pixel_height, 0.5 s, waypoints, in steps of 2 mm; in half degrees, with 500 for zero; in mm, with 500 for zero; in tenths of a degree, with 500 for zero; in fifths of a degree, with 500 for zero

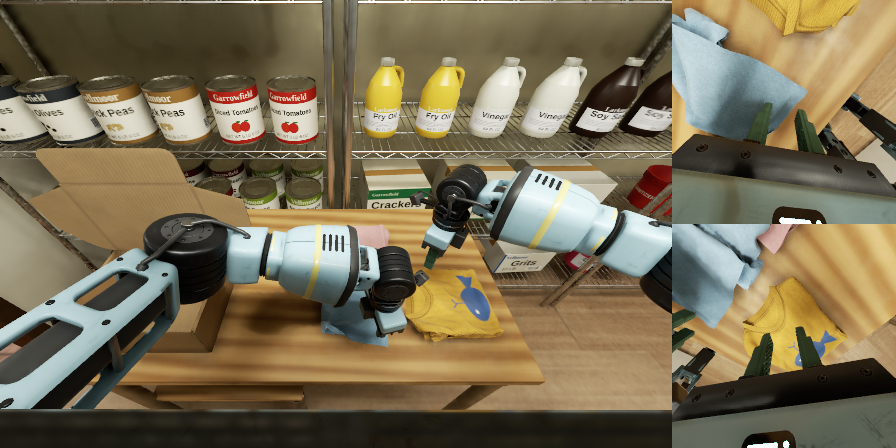R 235 495 394, 0 100 -1, 62 0 78, 33. L 95 571 267, 0 100 5, 23 5 -97, 33. Base. Head 0 44. Camera 1439, 0 69 72, 100 0 0

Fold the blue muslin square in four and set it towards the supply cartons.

R446263472501476500500 L380328418496528502500 E500500
